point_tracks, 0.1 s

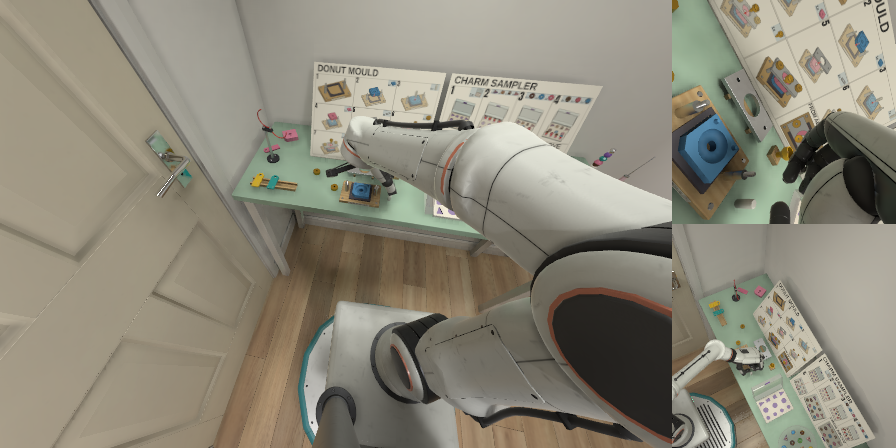R 181 -129 703, 49 53 69, 12 -83 55, 13, tips 24 42 154, 25 91 157, 9 62 106, -14 57 94, -31 55 85. Base. Camera 584, 0 -55 -83
0: (379.3, 153.2, 0.620)
1: (392.8, 185.7, 0.694)
2: (392.6, 178.1, 0.712)
3: (0.024, 0.042, 0.154)
4: (0.025, 0.091, 0.157)
5: (0.009, 0.062, 0.106)
6: (-0.014, 0.057, 0.094)
7: (-0.031, 0.055, 0.085)
base: (0.000, 0.000, 0.000)

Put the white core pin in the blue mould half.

0: (380.1, 160.1, 0.632)
1: (393.2, 192.0, 0.704)
2: (393.6, 184.3, 0.722)
3: (0.024, 0.042, 0.155)
7: (-0.030, 0.056, 0.085)
